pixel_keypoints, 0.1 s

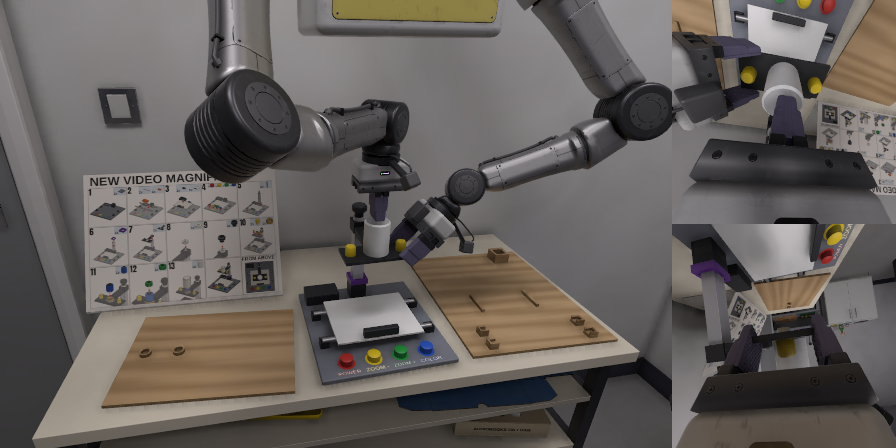R 137 51 845, -69 71 14, 23 40 -89, 63. L 81 -23 795, -1 91 42, -97 8 -21, 0. Base. Camera 584, 1 -91 -41

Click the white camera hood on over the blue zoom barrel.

R607473500559523496572547506 L544391501534482501546481502 B500500500
